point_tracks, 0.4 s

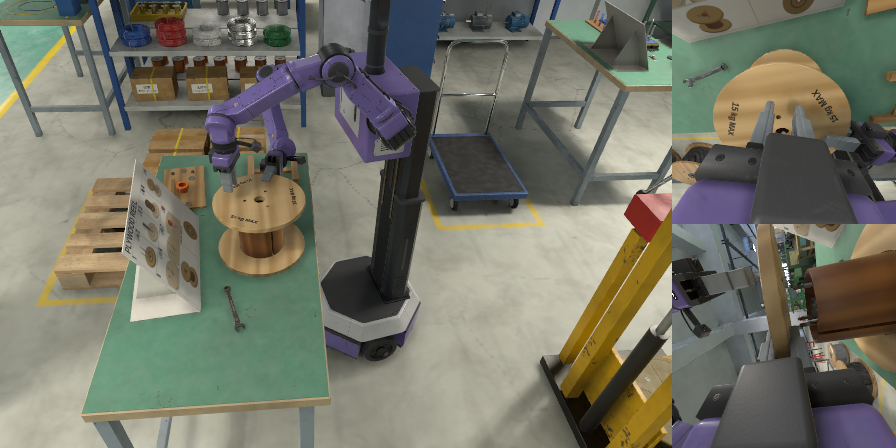R -223 -133 1559, -16 62 -77, -3 77 63, 19. L -314 -117 1441, -3 76 65, 14 -64 75, 28. Base. Camera 1981, 3 -75 -66
0: (275.1, 161.9, 1.651)
1: (265.1, 176.4, 1.547)
2: (265.8, 186.6, 1.572)
10: (224.3, 148.7, 1.362)
11: (231.4, 178.7, 1.459)
12: (226.4, 188.2, 1.423)
base: (0.000, 0.000, 0.000)

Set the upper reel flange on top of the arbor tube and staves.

0: (278.0, 163.9, 1.657)
1: (266.0, 180.4, 1.559)
2: (266.2, 185.5, 1.571)
10: (224.5, 148.4, 1.363)
11: (231.6, 178.4, 1.459)
12: (226.6, 187.9, 1.423)
